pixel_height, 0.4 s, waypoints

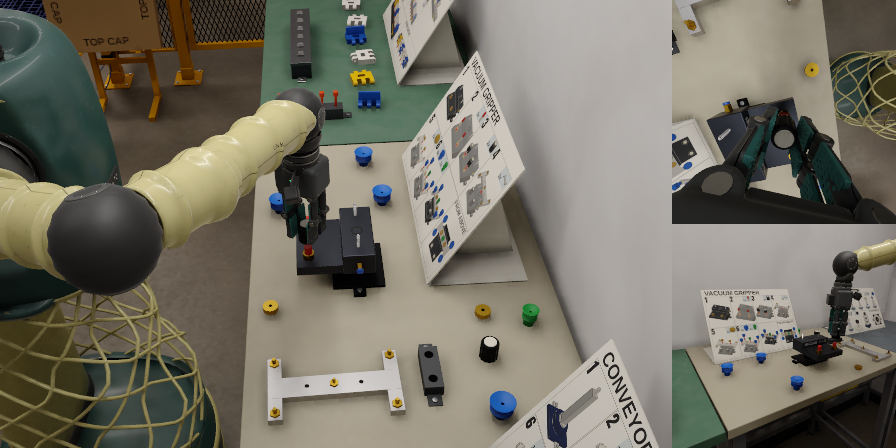R -80 868 1015, 0 100 0, -88 0 47, 28. Camera 1017, -2 65 76, 100 3 0

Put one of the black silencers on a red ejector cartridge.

R306226145500500500472
